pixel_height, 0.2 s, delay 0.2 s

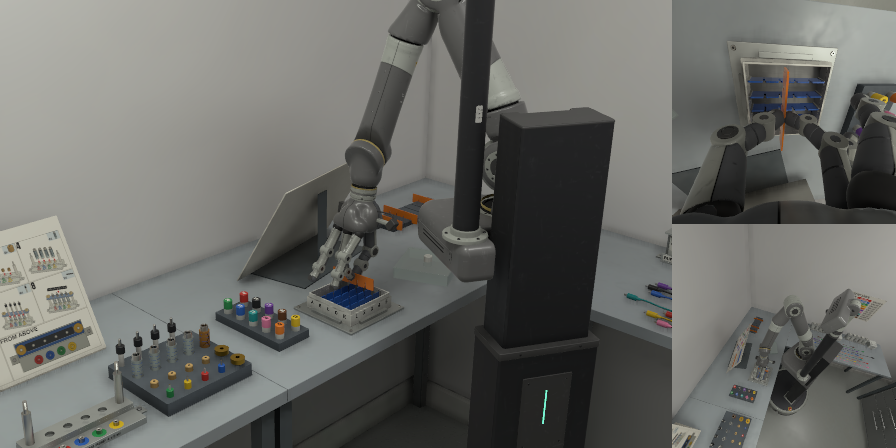R 48 882 1914, -10 99 -10, -68 -14 -72, 0, tips 0 -11 175, 30 95 176, 0 9 176, -30 102 174. Camera 976, 0 37 93, 100 -1 0

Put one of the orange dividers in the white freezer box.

R352274084507499502500t500515493i500500500m500478489r500507496
